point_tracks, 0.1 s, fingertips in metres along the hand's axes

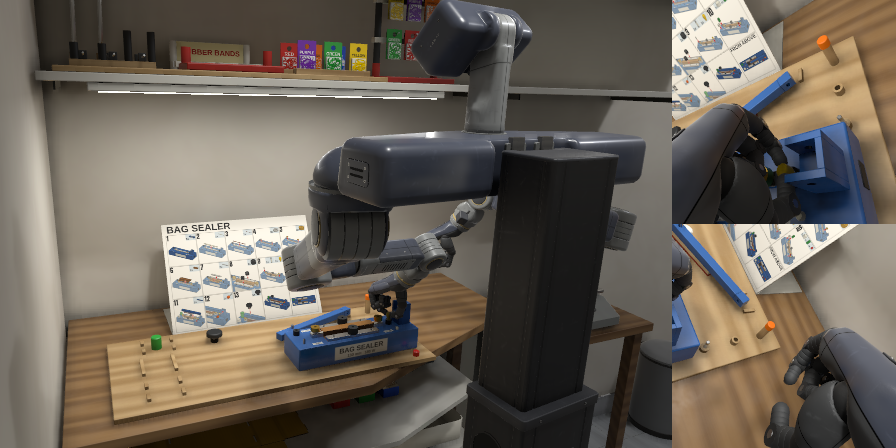R 264 118 1503, -4 97 25, -88 -15 44, 10, tips 17 30 107, 18 65 108, 7 44 74, -10 40 66, -22 39 60. L 130 236 1398, -4 96 27, 71 22 -67, 2, tips 17 -34 106, 19 -57 108, 7 -45 63, -10 -42 56, -22 -42 51. Base. Camera 657, 3 -97 -25
0: (436.2, 223.7, 1.473)
1: (437.8, 267.5, 1.497)
2: (427.3, 265.5, 1.510)
3 thumb: (0.017, 0.030, 0.107)
4 index: (0.018, 0.065, 0.108)
5 middle: (0.007, 0.044, 0.074)
6 ring: (-0.010, 0.040, 0.066)
7 little: (-0.022, 0.039, 0.060)
10: (389.6, 271.9, 1.366)
11: (389.9, 318.0, 1.391)
12: (383.2, 315.2, 1.406)
13 thumb: (0.017, -0.034, 0.106)
14 index: (0.019, -0.057, 0.108)
15 middle: (0.007, -0.045, 0.063)
16 ring: (-0.010, -0.042, 0.056)
17 little: (-0.022, -0.042, 0.051)
base: (0.000, 0.000, 0.000)

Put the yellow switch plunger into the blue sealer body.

0: (436.1, 223.7, 1.473)
1: (437.8, 267.5, 1.497)
2: (427.1, 265.5, 1.510)
3 thumb: (0.017, 0.029, 0.107)
4 index: (0.017, 0.064, 0.108)
5 middle: (0.006, 0.044, 0.074)
6 ring: (-0.010, 0.040, 0.065)
7 little: (-0.021, 0.039, 0.060)
10: (389.4, 273.0, 1.366)
11: (389.3, 319.0, 1.392)
12: (383.2, 316.4, 1.405)
13 thumb: (0.018, -0.040, 0.104)
14 index: (0.020, -0.050, 0.105)
16 ring: (-0.011, -0.042, 0.056)
